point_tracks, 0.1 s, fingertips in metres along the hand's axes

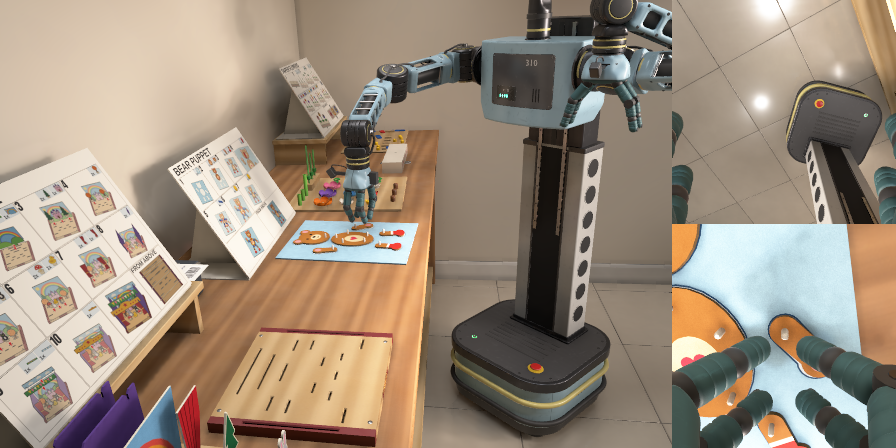R 66 -22 1462, 7 93 37, 46 -35 82, 14, tips 19 -15 131, 19 15 131, -19 15 131, -19 -15 131. L 544 -211 1137, 7 93 36, -78 -18 60, 112, tips 19 66 131, 19 -66 131, -19 -66 131, -19 66 131. Base. Camera 1343, -7 -93 -37
0: (357.4, 171.0, 1.418)
1: (357.1, 216.9, 1.448)
2: (362.5, 212.5, 1.476)
3 thumb: (0.019, -0.015, 0.131)
4 index: (0.019, 0.015, 0.131)
5 middle: (-0.019, 0.015, 0.131)
6 ring: (-0.019, -0.015, 0.131)
10: (606.2, 59.9, 1.093)
11: (566.6, 118.2, 1.177)
12: (634.9, 122.7, 1.097)
13 thumb: (0.019, 0.066, 0.131)
14 index: (0.019, -0.066, 0.131)
15 middle: (-0.019, -0.066, 0.131)
16 ring: (-0.019, 0.066, 0.131)
base: (0.000, 0.000, 0.000)

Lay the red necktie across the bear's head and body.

0: (356.5, 161.1, 1.408)
1: (356.2, 207.5, 1.439)
2: (361.7, 203.2, 1.466)
3 thumb: (0.019, -0.016, 0.131)
4 index: (0.019, 0.016, 0.131)
10: (606.1, 59.9, 1.093)
11: (566.6, 118.3, 1.177)
12: (634.9, 122.7, 1.097)
